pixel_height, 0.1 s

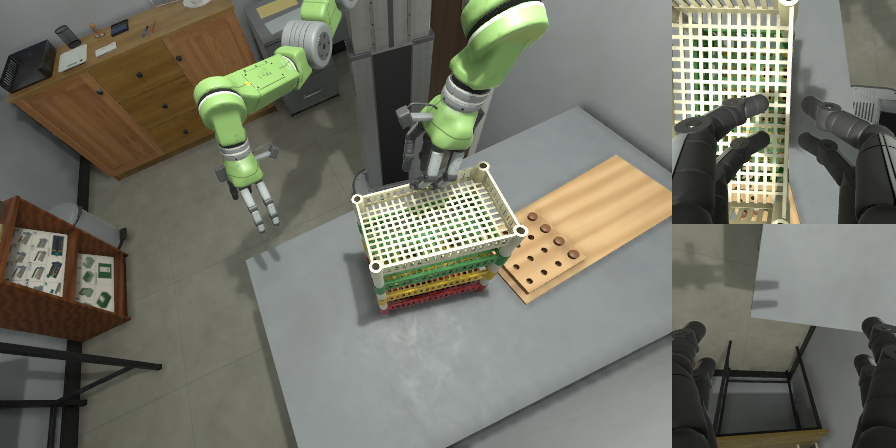R -307 575 397, -12 96 -27, 63 -13 -77, 126, tips 18 -74 147, 18 74 147, -18 74 147, -18 -74 147. L 71 464 356, -34 94 -10, -20 3 98, 26, tips 18 21 146, 18 -21 146, -18 -20 147, -18 21 146. Base. Camera 807, -16 86 49, 98 18 0

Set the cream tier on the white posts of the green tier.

R253206232500500500500i500500500m500500500 L422181362502501500501t500500500i500499500m500500499r500500500 B500500500
